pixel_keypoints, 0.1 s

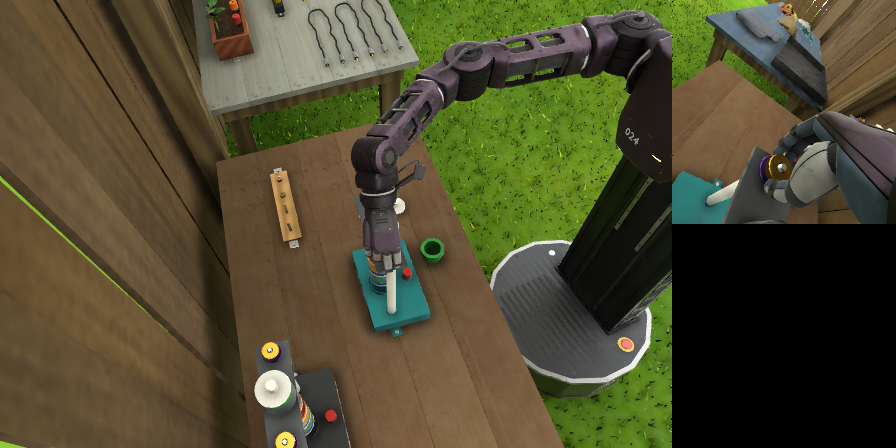R 102 60 915, 11 54 83, 5 83 -55, 22, tips 12 22 104, 20 56 105, 5 57 105, -8 34 52, -17 33 47. Base. Camera 1099, -10 -54 -83

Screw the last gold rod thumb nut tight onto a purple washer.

R552493500554537495553555505t503522492i498489497m499488496r500500499l500500498 B500500500
